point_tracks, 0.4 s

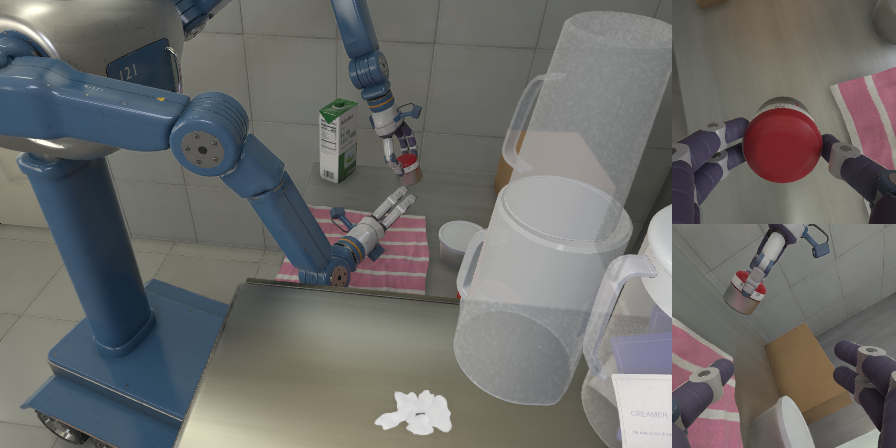R 122 -30 1035, 61 -51 61, 35 -51 -79, 82, tips 0 -50 145, 12 49 147, -12 49 146. L 164 -147 1201, 39 80 46, -41 60 -69, 53, tips 0 35 145, 12 -35 146, -12 -35 146. Camera 717, 1 -79 -61
0: (360.6, 239.4, 0.963)
1: (383.5, 221.0, 1.075)
2: (405.7, 194.6, 0.995)
3: (0.000, -0.050, 0.145)
4: (0.012, 0.049, 0.147)
5: (-0.012, 0.049, 0.146)
10: (386.2, 116.3, 1.146)
11: (398.7, 169.3, 1.176)
12: (408.4, 153.6, 1.226)
13: (0.000, 0.035, 0.145)
14: (0.012, -0.035, 0.146)
15: (-0.012, -0.035, 0.146)

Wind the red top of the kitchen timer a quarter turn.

0: (360.5, 239.5, 0.963)
1: (383.5, 221.0, 1.075)
2: (405.7, 194.6, 0.995)
4: (0.012, 0.050, 0.146)
10: (394.5, 111.5, 1.166)
11: (402.4, 162.7, 1.208)
12: (405.8, 151.2, 1.252)
13: (0.000, 0.000, 0.132)
14: (0.012, -0.006, 0.138)
15: (-0.012, -0.007, 0.139)
